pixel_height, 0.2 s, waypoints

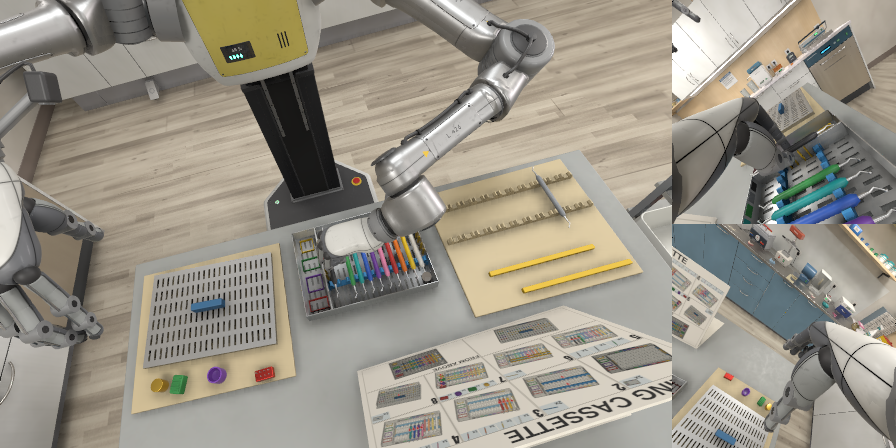R -329 326 136, 0 100 0, 21 0 -98, 104, tips 9 -10 133, 25 112 135, 7 113 135, -11 113 131. L -110 662 287, -36 93 -8, 90 37 22, 0, tips 17 -39 134, 17 -61 136, 7 -49 68, -11 -47 60. Base. Camera 721, -13 87 48, 99 15 0

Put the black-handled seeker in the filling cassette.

R090276395 L330261044t502496499i501505499m500500500r500500500 B500500500
